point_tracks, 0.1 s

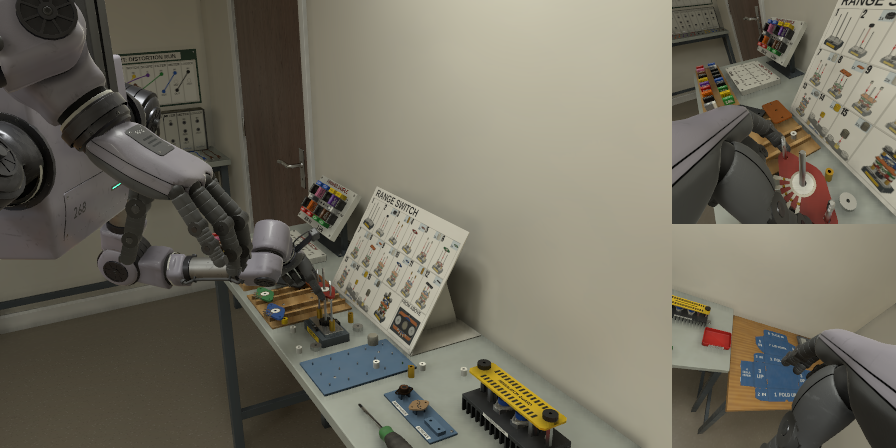R -153 30 646, 4 94 33, 99 0 -12, 96, tips 15 -12 123, 26 105 124, 5 106 125, -16 106 122, -40 102 103. L -43 148 1496, 52 78 35, 22 27 -94, 46, tips 14 -4 124, 24 -86 126, 5 -45 64, -12 -42 57, -28 -40 52. Base. Camera 752, -4 -94 -33
0: (167.4, 134.6, 0.606)
1: (127.5, 252.5, 0.652)
2: (239.2, 253.0, 0.639)
3: (0.015, -0.012, 0.123)
4: (0.026, 0.105, 0.124)
5: (0.005, 0.106, 0.125)
6: (-0.016, 0.106, 0.122)
7: (-0.040, 0.102, 0.103)
10: (288.1, 247.0, 1.454)
11: (319.0, 292.0, 1.465)
12: (313.6, 281.6, 1.526)
13: (0.014, -0.004, 0.124)
14: (0.024, -0.086, 0.126)
15: (0.005, -0.045, 0.064)
16: (-0.012, -0.042, 0.057)
17: (-0.028, -0.040, 0.052)
base: (0.000, 0.000, 0.000)

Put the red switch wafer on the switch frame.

0: (167.3, 134.6, 0.605)
1: (127.4, 252.5, 0.652)
2: (239.1, 253.0, 0.639)
10: (288.3, 257.6, 1.463)
11: (318.3, 301.0, 1.480)
12: (314.2, 292.7, 1.528)
13: (0.015, -0.007, 0.124)
14: (0.024, -0.083, 0.126)
15: (0.005, -0.044, 0.068)
16: (-0.012, -0.041, 0.060)
17: (-0.028, -0.039, 0.054)
